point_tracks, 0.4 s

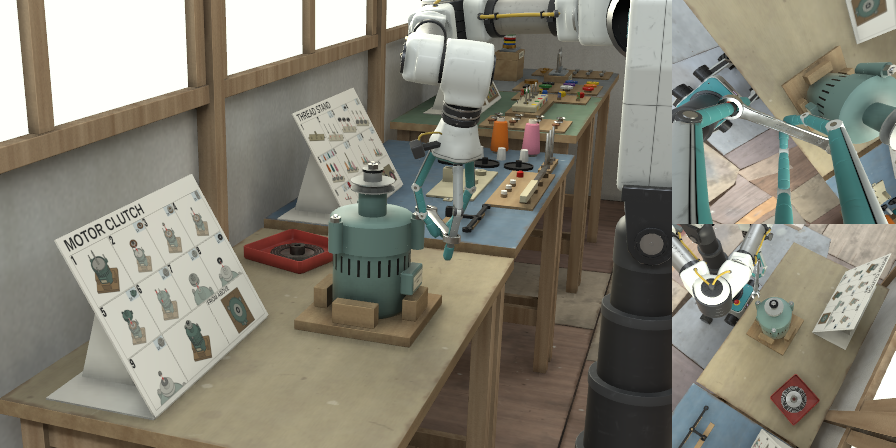R 173 13 1577, -9 86 50, -9 -51 86, 38, tips 0 -65 200, 5 2 198, -5 2 199. Base. Camera 696, 1 -96 -29
0: (450.6, 166.7, 1.516)
1: (442.7, 240.2, 1.552)
2: (436.2, 222.2, 1.601)
3: (0.000, -0.065, 0.200)
4: (0.005, 0.002, 0.198)
5: (-0.005, 0.002, 0.199)
base: (0.000, 0.000, 0.000)

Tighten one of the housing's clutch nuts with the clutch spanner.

0: (465.6, 176.1, 1.527)
1: (456.5, 248.7, 1.562)
2: (445.7, 231.6, 1.608)
3: (0.000, -0.066, 0.199)
4: (0.003, 0.002, 0.197)
5: (0.000, 0.002, 0.197)
